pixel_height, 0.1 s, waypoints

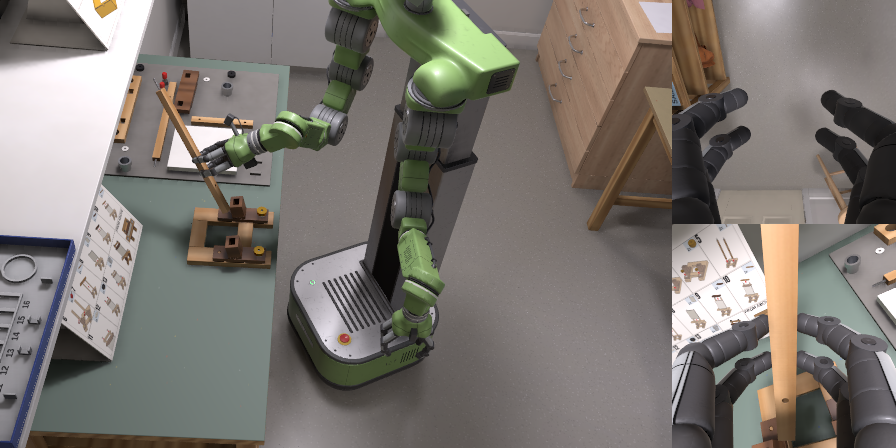R -206 1345 1334, -84 54 1, 23 35 91, 16, tips 18 -16 145, 18 16 146, -18 16 146, -18 -16 146. L 319 1535 943, 0 100 0, 100 0 -3, 59, tips 19 38 146, 18 -38 146, -18 -38 146, -18 38 146. Base. Camera 1579, 7 76 65, 100 -10 0

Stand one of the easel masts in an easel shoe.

R218189245534484532485t500522489i500467482m500467482r500532482 L403346044500501500501t500500500i500499500m500500500r500501500 B500500500
